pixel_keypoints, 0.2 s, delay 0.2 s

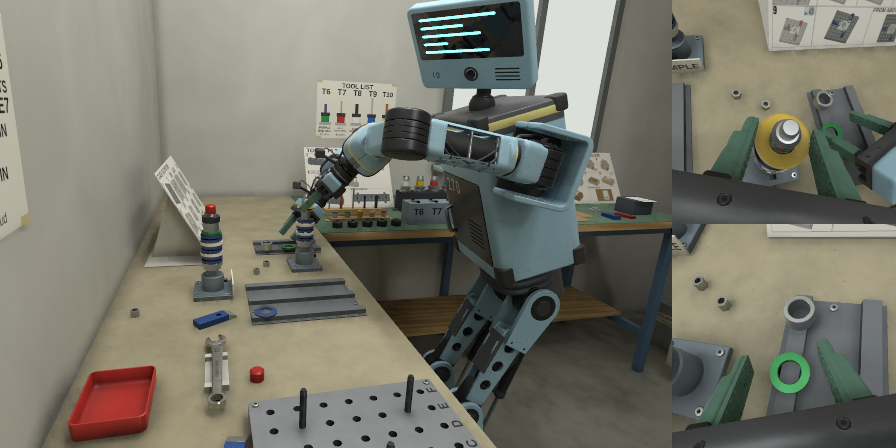R -150 30 1415, -60 76 -23, -59 -23 78, 61. L -84 -55 1265, -73 63 25, 12 -25 96, 48. Base. Camera 463, 4 -97 -26

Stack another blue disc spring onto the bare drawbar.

R475470500459517500446508500 L500441504471478499467485509 B500500500
